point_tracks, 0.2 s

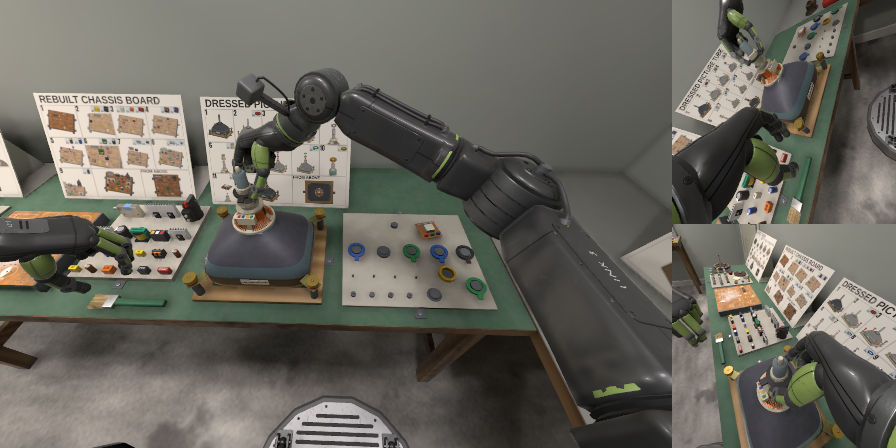R -170 -69 475, -35 85 38, -70 -51 49, 24, tips 16 19 125, 15 72 126, 6 45 63, -10 43 56, -22 41 51. L -379 84 408, -1 67 74, -73 50 -46, 41, tips 15 -19 124, 24 -75 125, 7 -75 125, -10 -40 66, -22 -40 59. Base. Head 2 47. Camera 526, 0 -68 -73
0: (260.1, 122.4, 0.430)
1: (251.3, 191.5, 0.464)
2: (239.0, 181.3, 0.486)
3: (0.016, 0.019, 0.125)
4: (0.015, 0.072, 0.126)
5: (0.006, 0.045, 0.063)
6: (-0.010, 0.043, 0.056)
7: (-0.022, 0.041, 0.051)
10: (37.9, 225.5, 0.319)
11: (79.2, 286.3, 0.394)
12: (123.0, 264.1, 0.422)
13: (0.015, -0.019, 0.124)
14: (0.024, -0.075, 0.125)
15: (0.007, -0.075, 0.125)
16: (-0.010, -0.040, 0.066)
17: (-0.022, -0.040, 0.059)
base: (0.000, 0.000, 0.000)
head: (0.031, 0.821)

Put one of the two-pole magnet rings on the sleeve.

0: (260.7, 125.3, 0.433)
1: (249.8, 191.9, 0.472)
2: (241.7, 185.1, 0.486)
3: (0.017, 0.030, 0.123)
4: (0.017, 0.060, 0.123)
5: (0.006, 0.044, 0.063)
6: (-0.011, 0.042, 0.056)
7: (-0.021, 0.041, 0.052)
10: (37.8, 225.6, 0.319)
11: (79.1, 286.4, 0.394)
12: (122.9, 264.1, 0.422)
